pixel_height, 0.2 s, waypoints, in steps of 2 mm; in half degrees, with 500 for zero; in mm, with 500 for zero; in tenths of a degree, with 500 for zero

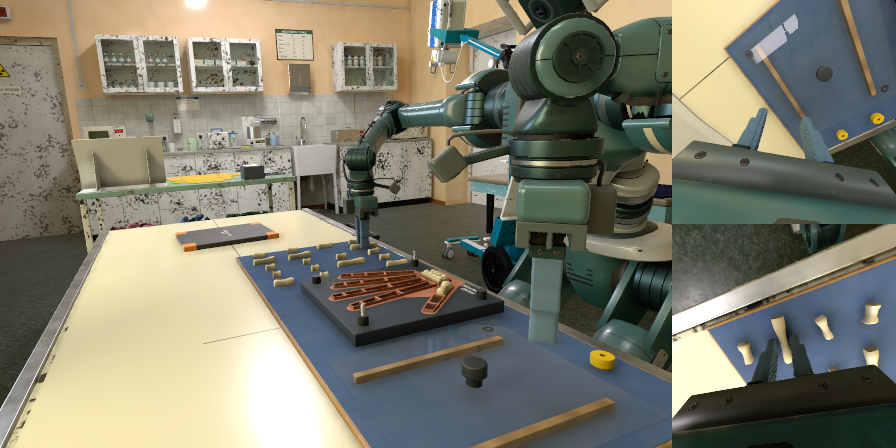R 55 278 1086, -1 100 0, 26 0 -97, 19. L 174 165 362, 0 100 0, 41 0 91, 46. Base. Camera 1034, -1 21 98, 100 4 0

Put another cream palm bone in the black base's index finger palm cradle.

R362241377500500500489
